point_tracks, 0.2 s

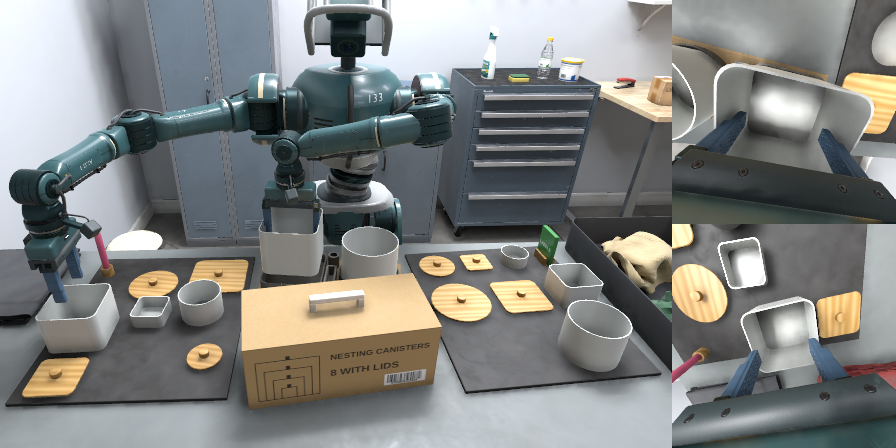R -523 117 916, -1 87 50, 8 50 -86, 67. L -103 17 1109, 0 87 49, -100 -5 8, 101. Base. Camera 696, 0 -87 -49
0: (49.6, 230.2, 0.857)
1: (76.1, 270.1, 0.954)
2: (57.9, 297.0, 0.879)
10: (289.3, 184.1, 1.051)
11: (266.5, 229.1, 1.114)
12: (316.9, 231.6, 1.104)
base: (0.000, 0.000, 0.000)

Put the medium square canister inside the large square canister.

0: (51.5, 236.1, 0.864)
1: (77.6, 275.1, 0.961)
2: (59.7, 302.3, 0.886)
10: (290.1, 187.9, 1.057)
11: (266.9, 232.1, 1.122)
12: (318.3, 234.8, 1.111)
